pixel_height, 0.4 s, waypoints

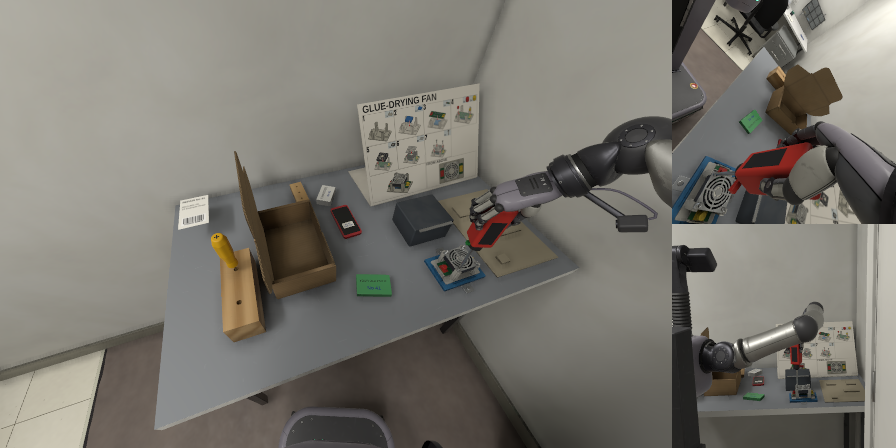R 288 356 304, 1 99 17, -100 1 5, 36, tips 12 13 104, 17 62 105, 3 62 105, -10 62 102. Base. Head 2 50. Camera 588, 0 76 65, 100 0 0

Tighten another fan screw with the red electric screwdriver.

R491226225499501499485t501529491i500485496m500491497r500495499 B500500500
